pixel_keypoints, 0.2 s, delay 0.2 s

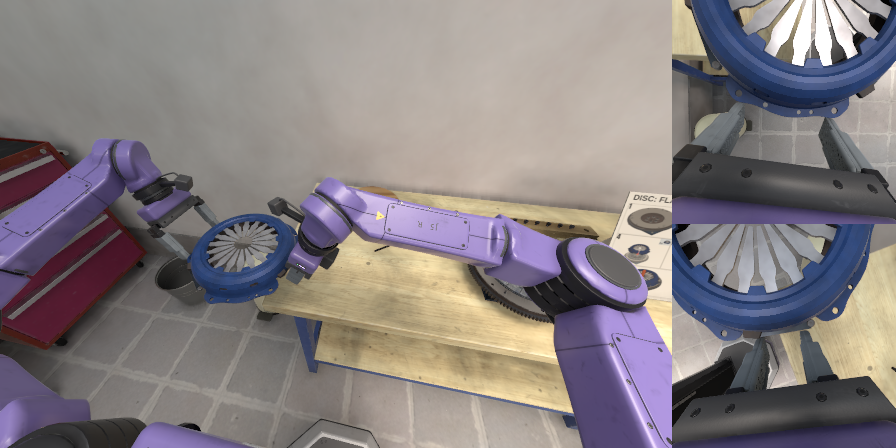R -78 93 476, -35 54 77, 36 -68 64, 40. L -329 36 544, 38 76 53, -32 65 -69, 94. Base. Camera 1426, 0 -73 -68

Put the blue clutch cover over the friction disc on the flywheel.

R477521490453577495465545487 L326459483350544486383498478 B500500495
